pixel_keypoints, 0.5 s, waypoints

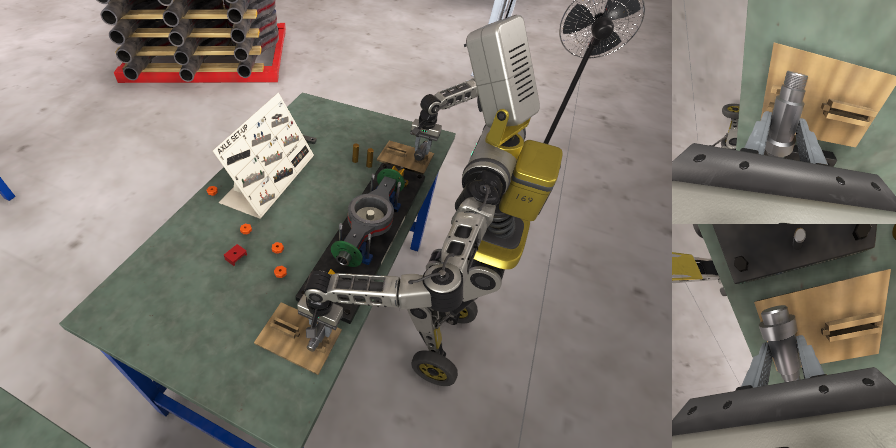R 356 -307 1688, 0 68 74, -90 -32 29, 35. L -41 292 1137, 0 68 74, -90 -32 29, 35. Base. Camera 1933, 1 -68 -74

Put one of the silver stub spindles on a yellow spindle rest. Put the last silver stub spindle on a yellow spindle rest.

R572352415570392423565390418 L495530540492569532498572541 B500500500
